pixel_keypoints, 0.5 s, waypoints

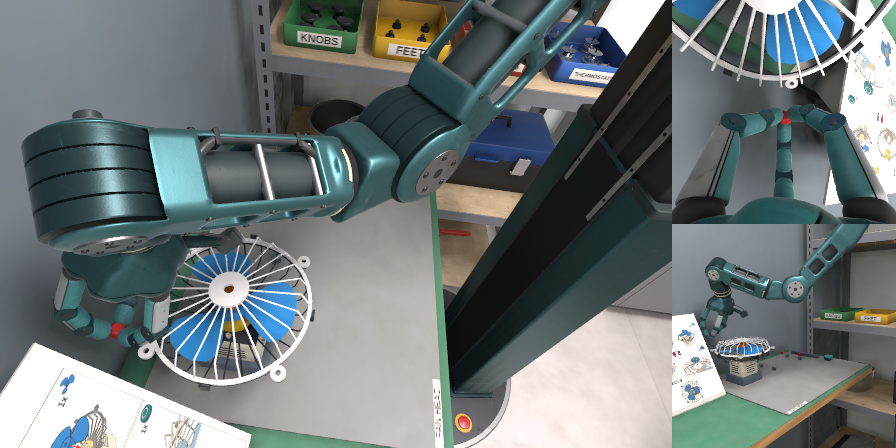R -230 106 401, -41 73 54, 1 60 -80, 9, tips 0 -11 151, 12 7 153, -12 7 152. Base. Camera 578, 8 -63 -77

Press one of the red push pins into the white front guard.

R248565429296649491292674516t500507497i492494495m509492494 B500500500
